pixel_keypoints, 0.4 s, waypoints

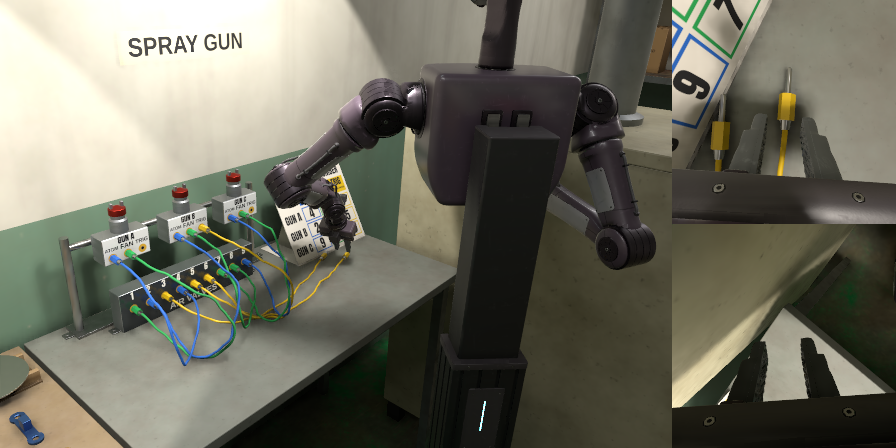R 465 -2 1631, -12 64 76, -7 76 -65, 28. L 22 74 1826, 16 62 77, 93 17 -33, 28. Base. Camera 846, 3 -92 -40

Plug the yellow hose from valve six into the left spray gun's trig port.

R672456500656488500658507500 L501502505514537505500533505 B500500500
